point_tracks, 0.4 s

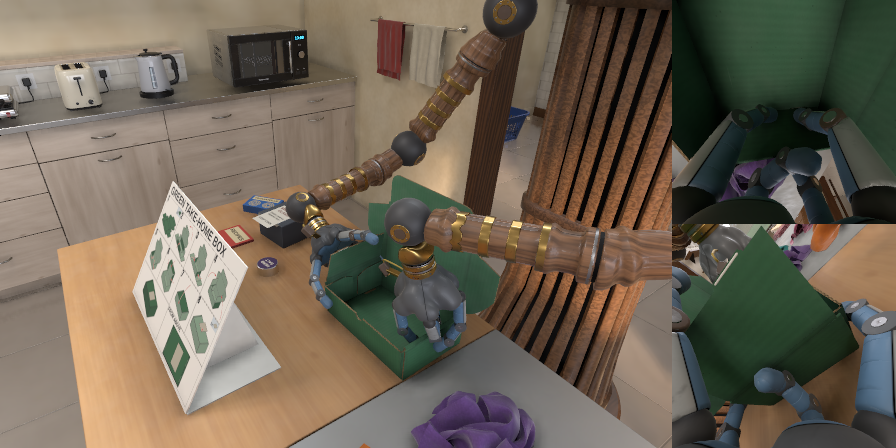R 62 142 1024, 55 66 -51, -19 69 70, 99, tips 0 -141 158, 99 5 177, -2 -22 118, -89 1 177. L 203 236 867, 28 85 44, 14 -49 86, 0, tips 0 33 184, 30 4 184, 0 28 107, 1 -12 167. Base. Camera 1487, -1 -87 -50
0: (333.2, 248.2, 1.085)
1: (367.4, 267.9, 0.982)
2: (355.6, 298.1, 1.065)
3: (0.000, -0.141, 0.158)
4: (0.099, 0.005, 0.177)
5: (-0.002, -0.022, 0.118)
6: (-0.089, 0.001, 0.177)
10: (425.8, 295.1, 0.814)
11: (437.2, 338.5, 0.876)
12: (437.7, 345.8, 0.858)
13: (0.000, 0.033, 0.184)
14: (0.030, 0.004, 0.184)
15: (0.000, 0.028, 0.107)
16: (0.001, -0.012, 0.167)
base: (0.000, 0.000, 0.000)

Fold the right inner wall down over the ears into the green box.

0: (332.8, 248.6, 1.085)
1: (367.1, 268.6, 0.984)
2: (355.6, 298.2, 1.066)
4: (0.092, 0.007, 0.178)
5: (0.000, -0.024, 0.116)
6: (-0.075, 0.002, 0.179)
10: (428.7, 297.8, 0.804)
11: (439.1, 339.6, 0.870)
12: (439.3, 347.3, 0.854)
13: (0.000, 0.026, 0.182)
14: (0.019, -0.001, 0.180)
15: (0.001, 0.024, 0.121)
16: (0.014, -0.001, 0.156)
